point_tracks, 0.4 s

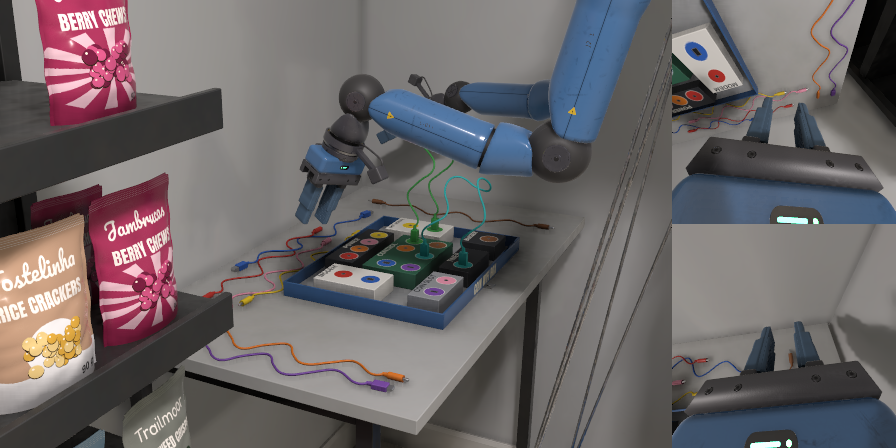R 125 -220 2124, -74 33 59, 48 -35 80, 30. L -39 -17 1474, -36 83 41, -75 0 -66, 33. Base. Camera 1468, -1 -95 -33
0: (424.3, 114.4, 2.054)
1: (381.1, 136.8, 2.104)
2: (390.0, 131.4, 2.144)
10: (337.7, 152.4, 1.425)
11: (300.2, 213.1, 1.457)
12: (323.9, 213.4, 1.492)
base: (0.000, 0.000, 0.000)

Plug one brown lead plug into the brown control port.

0: (423.3, 114.7, 2.062)
1: (379.9, 136.3, 2.113)
2: (389.4, 132.2, 2.153)
10: (337.9, 152.4, 1.424)
11: (300.4, 213.1, 1.457)
12: (324.1, 213.3, 1.491)
